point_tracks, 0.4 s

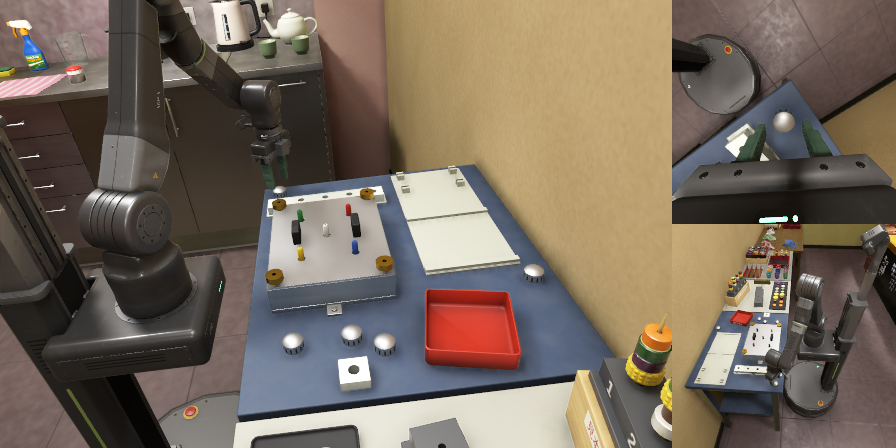R -156 -119 1246, 10 83 54, 45 -52 72, 52. Base. Camera 608, -10 -83 -54
0: (268.5, 136.1, 1.180)
1: (268.9, 184.5, 1.220)
2: (283.6, 172.2, 1.272)
base: (0.000, 0.000, 0.000)

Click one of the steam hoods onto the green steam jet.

0: (270.6, 147.5, 1.199)
1: (275.0, 191.3, 1.253)
2: (281.4, 185.7, 1.276)
